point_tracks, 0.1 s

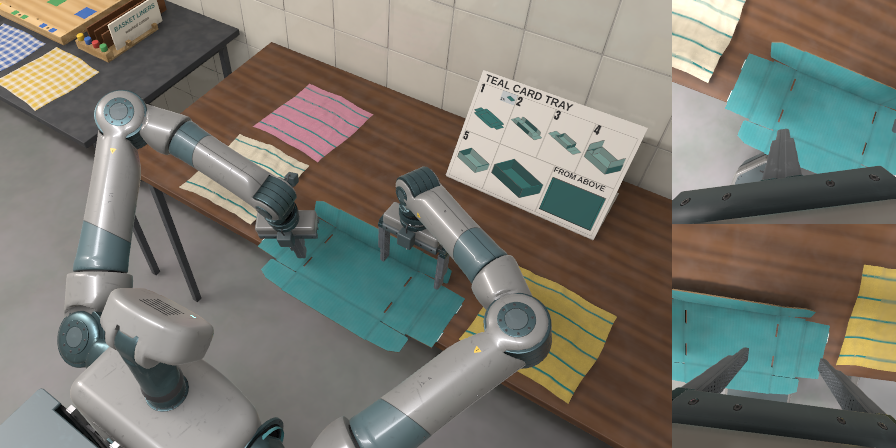R 169 99 1393, 4 65 76, 81 42 -40, 128. L -82 65 1461, 16 45 88, 98 -1 -17, 0. Base. Camera 1257, -4 -64 -77
0: (413.2, 233.2, 1.301)
1: (382.4, 252.7, 1.422)
2: (439.3, 282.3, 1.363)
10: (288.7, 228.1, 1.356)
11: (304.2, 250.8, 1.459)
12: (295.9, 250.8, 1.463)
base: (0.000, 0.000, 0.000)

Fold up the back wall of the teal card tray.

0: (391.0, 229.7, 1.337)
1: (362.5, 248.7, 1.458)
2: (417.1, 277.6, 1.399)
10: (283.9, 245.5, 1.344)
11: (301.3, 265.7, 1.448)
12: (293.1, 264.2, 1.454)
